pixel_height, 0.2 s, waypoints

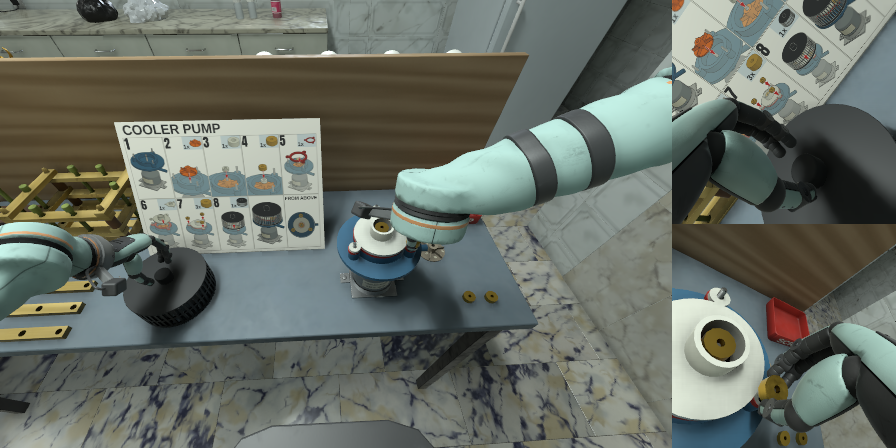R 139 373 289, 0 100 0, 52 0 85, 17, tips 11 23 104, 20 53 105, 5 53 105. L -341 453 275, 0 100 0, -12 0 -99, 36, tips 13 -15 105, 20 -63 106, 5 -63 105. Base. Head -2 41. Camera 552, 1 76 65, 100 -1 0

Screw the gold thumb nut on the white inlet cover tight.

R413238178500602500485t504519494i498490497m499493497 L156268100500501501500t500500500i500499500m500499500 B500501500
